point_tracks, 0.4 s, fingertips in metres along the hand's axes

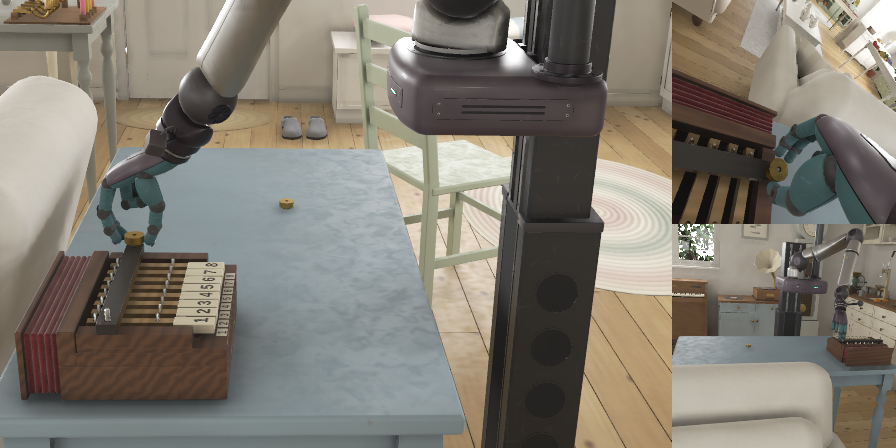R -282 14 1405, -2 92 38, -96 -13 26, 31, tips 15 23 124, 24 69 125, 6 69 125, -10 41 62, -22 40 57. Base. Camera 1431, 2 -93 -36
0: (127.3, 151.5, 1.359)
1: (149.4, 235.7, 1.398)
2: (116.3, 231.1, 1.411)
3 thumb: (0.015, 0.023, 0.124)
4 index: (0.024, 0.069, 0.125)
5 middle: (0.006, 0.069, 0.125)
6 ring: (-0.010, 0.041, 0.062)
7 little: (-0.022, 0.040, 0.057)
base: (0.000, 0.000, 0.000)

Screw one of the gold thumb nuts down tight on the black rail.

0: (128.2, 151.0, 1.356)
1: (147.3, 228.9, 1.418)
2: (117.0, 238.3, 1.383)
3 thumb: (0.014, 0.024, 0.124)
4 index: (0.024, 0.070, 0.125)
6 ring: (-0.010, 0.041, 0.065)
7 little: (-0.021, 0.040, 0.058)
